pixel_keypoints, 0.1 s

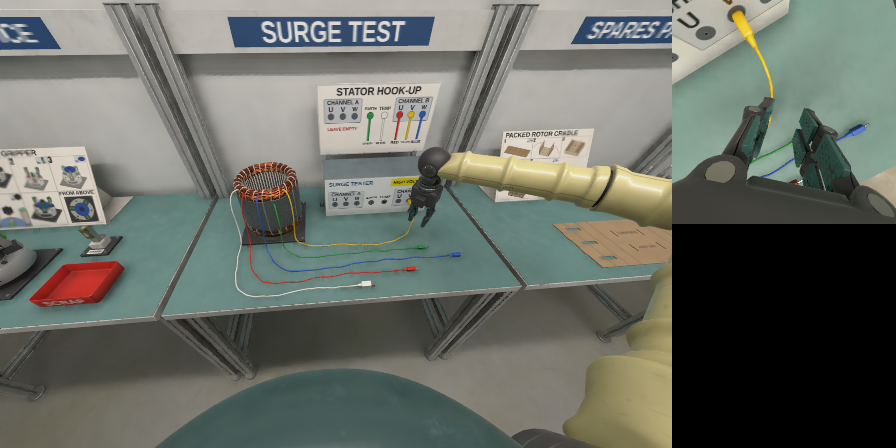R 300 -27 804, 11 62 78, 75 45 -47, 36. Camera 629, 0 -73 -68

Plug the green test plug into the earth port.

R588460485576490487588504477
